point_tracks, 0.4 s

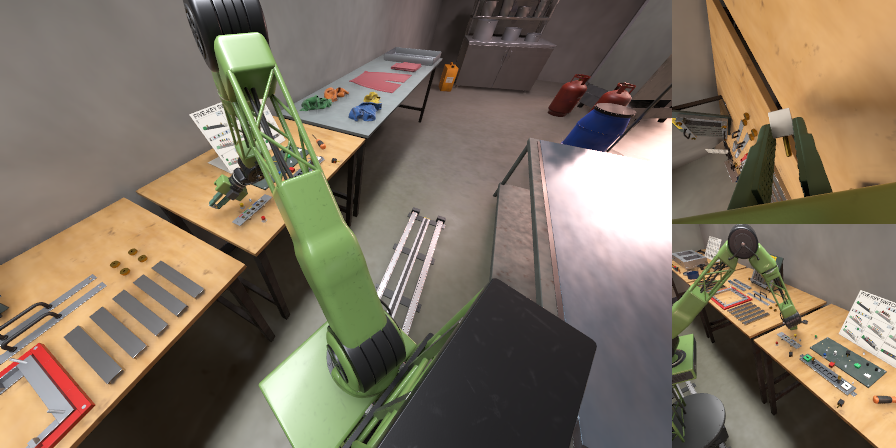R -498 -72 911, -76 61 24, 50 30 82, 21. Base. Camera 676, 0 -68 -74
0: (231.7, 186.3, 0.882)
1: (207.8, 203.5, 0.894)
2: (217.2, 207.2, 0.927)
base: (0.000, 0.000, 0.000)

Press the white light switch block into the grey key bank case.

0: (225.5, 182.6, 0.879)
1: (204.7, 205.2, 0.881)
2: (212.9, 209.1, 0.900)
